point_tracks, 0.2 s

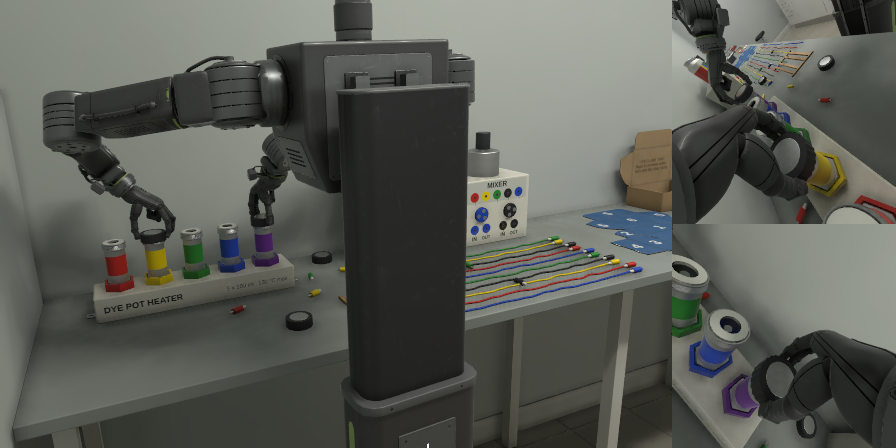R -185 -17 1397, 5 96 26, -59 -19 79, 56, tips 14 5 105, 20 73 105, 5 73 106, -8 34 48, -18 34 44. L -430 23 1303, 4 96 27, -98 9 -16, 56, tips 12 -5 105, 21 -73 105, 5 -73 105, -8 -35 47, -18 -35 43. Base. Camera 528, -4 -96 -27
0: (257.5, 169.3, 1.365)
1: (268.9, 219.1, 1.367)
2: (254.5, 213.8, 1.427)
3: (0.014, 0.005, 0.105)
4: (0.020, 0.073, 0.105)
5: (0.005, 0.073, 0.106)
6: (-0.008, 0.034, 0.048)
7: (-0.018, 0.034, 0.044)
10: (144.8, 182.7, 1.271)
11: (135.0, 234.3, 1.297)
12: (168.4, 231.4, 1.309)
13: (0.012, -0.005, 0.105)
14: (0.021, -0.073, 0.105)
15: (0.005, -0.073, 0.105)
16: (-0.008, -0.035, 0.047)
17: (-0.018, -0.035, 0.043)
base: (0.000, 0.000, 0.000)

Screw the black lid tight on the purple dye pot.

0: (257.3, 169.1, 1.365)
1: (273.8, 217.7, 1.376)
2: (249.4, 214.9, 1.417)
3: (0.013, 0.002, 0.105)
4: (0.020, 0.075, 0.105)
5: (0.005, 0.075, 0.105)
10: (145.0, 182.7, 1.271)
11: (134.9, 236.2, 1.282)
12: (168.3, 229.7, 1.324)
13: (0.013, -0.003, 0.105)
14: (0.021, -0.075, 0.105)
15: (0.005, -0.076, 0.105)
17: (-0.018, -0.035, 0.042)
